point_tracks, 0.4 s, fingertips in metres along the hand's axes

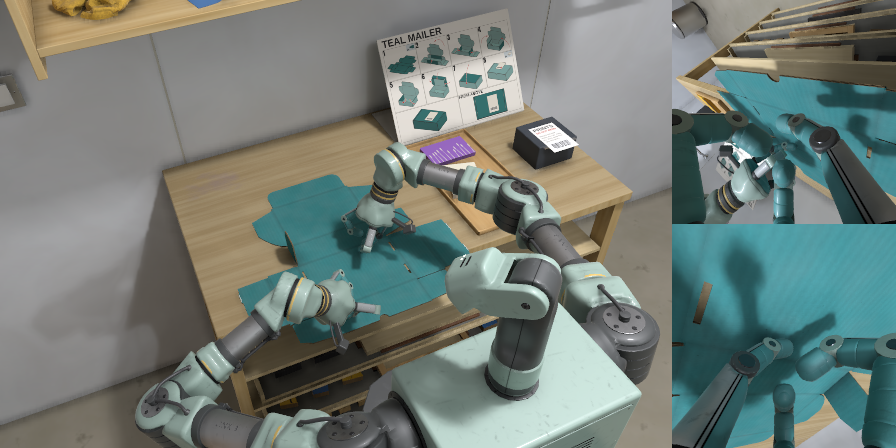R 62 57 1468, -28 79 55, -87 3 -49, 10, tips 0 1 146, 17 10 108, -16 9 108. L 49 171 1288, 54 17 83, -55 81 19, 10, tips 0 0 147, 17 -10 109, -16 -10 108. Base. Camera 1061, -5 -73 -68
0: (377.0, 206.3, 1.402)
1: (366.5, 246.5, 1.475)
2: (355.6, 247.2, 1.460)
3 thumb: (0.000, 0.001, 0.146)
4 index: (0.017, 0.010, 0.108)
5 middle: (-0.016, 0.009, 0.108)
10: (327.1, 301.1, 1.189)
11: (354.7, 310.5, 1.291)
12: (362.6, 299.3, 1.285)
13 thumb: (0.000, 0.000, 0.147)
14 index: (0.017, -0.010, 0.109)
15 middle: (-0.016, -0.010, 0.108)
base: (0.000, 0.000, 0.000)

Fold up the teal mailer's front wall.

0: (377.1, 209.9, 1.410)
1: (370.5, 249.6, 1.488)
2: (353.5, 250.9, 1.465)
3 thumb: (0.000, -0.026, 0.156)
4 index: (0.016, 0.010, 0.109)
10: (340.8, 333.7, 1.194)
11: (370.6, 336.4, 1.294)
12: (377.5, 324.8, 1.287)
